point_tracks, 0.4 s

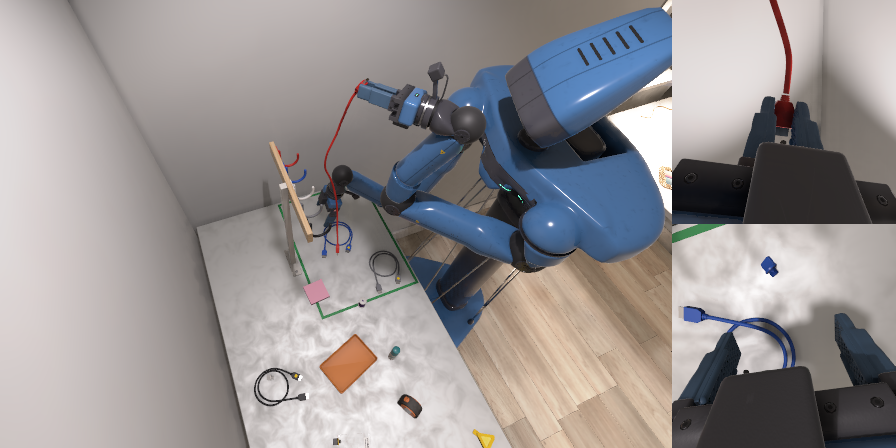R -47 -42 1467, -31 57 76, -29 -82 50, 94. L 65 -288 794, -90 -39 19, -40 57 -72, 19. Camera 1312, 4 -53 -85
0: (332.4, 193.2, 1.376)
1: (327.0, 224.1, 1.438)
2: (319.3, 201.0, 1.495)
10: (417.7, 107.6, 0.772)
11: (362.0, 91.9, 0.780)
12: (368.2, 86.4, 0.808)

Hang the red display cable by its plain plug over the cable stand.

0: (332.4, 193.3, 1.376)
1: (327.0, 224.1, 1.438)
2: (319.3, 201.1, 1.495)
10: (407.0, 129.2, 0.808)
11: (355.3, 114.1, 0.828)
12: (358.5, 111.1, 0.842)
